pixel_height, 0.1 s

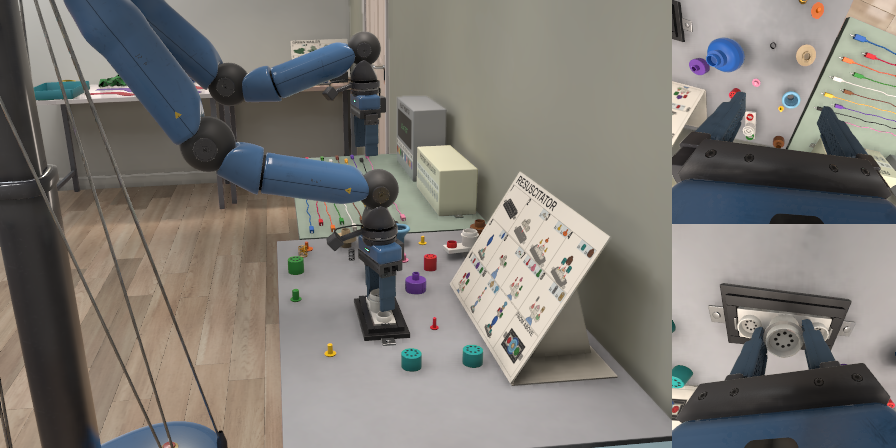R 71 578 1210, 1 100 0, -39 0 92, 46. L 61 355 1576, 1 100 0, -20 0 98, 94. Base. Camera 623, -1 33 94, 100 3 0

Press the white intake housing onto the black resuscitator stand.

R379304032500500501494 L368146266500500501500 B500500500
